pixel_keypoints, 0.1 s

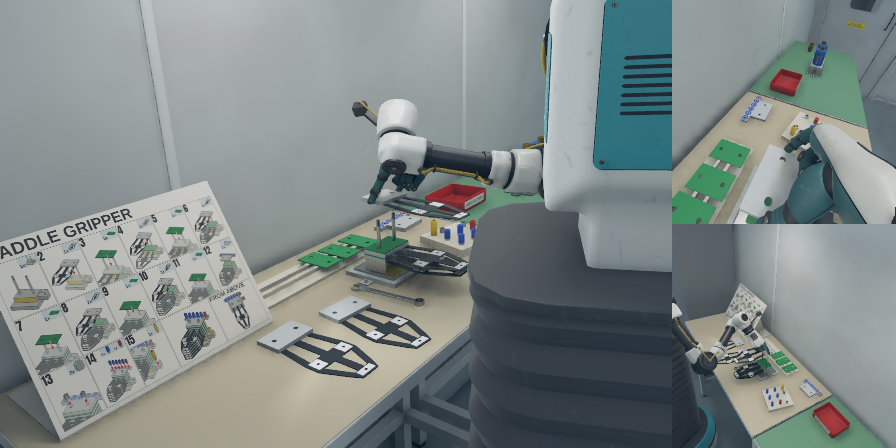R 111 -66 1270, -30 78 54, 65 -24 72, 59, tips 16 -5 124, 16 93 125, 6 45 62, -10 43 56, -22 42 51. Base. Camera 1394, -7 -94 -33

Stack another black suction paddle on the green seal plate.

R571395505541470509559461500t501531501i501468498m500500500r500500500l501499500 B500500500
